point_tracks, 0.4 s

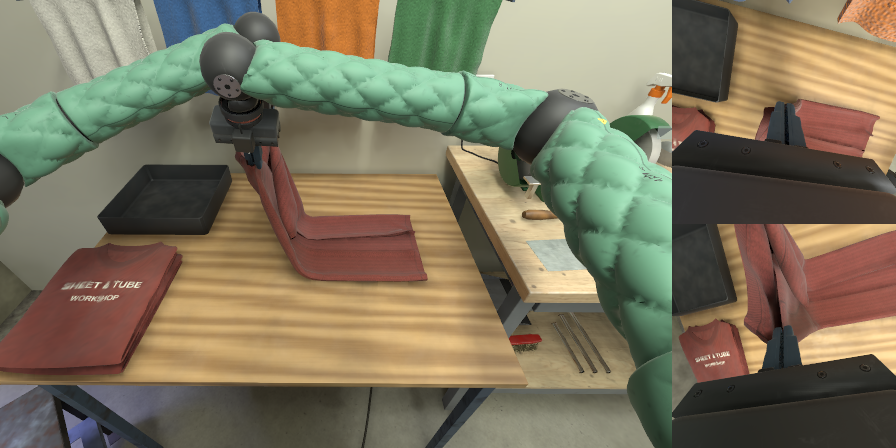R -165 -127 627, -7 48 88, 100 5 5, 2. L -166 -252 767, -7 47 88, 100 5 6, 2. Base. Head 0 41. Camera 1431, 0 -75 -66
0: (243.3, 114.7, 0.522)
1: (248.9, 160.4, 0.626)
2: (260.0, 161.1, 0.628)
10: (262.1, 79.8, 0.661)
11: (273.0, 122.5, 0.767)
12: (264.1, 121.8, 0.766)
base: (0.000, 0.000, 0.000)
head: (0.002, 0.716)

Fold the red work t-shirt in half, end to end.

0: (281.9, 117.3, 0.525)
1: (277.7, 162.1, 0.629)
2: (287.9, 163.4, 0.631)
10: (292.1, 82.2, 0.665)
11: (295.8, 124.4, 0.770)
12: (287.8, 123.4, 0.769)
head: (0.005, 0.717)
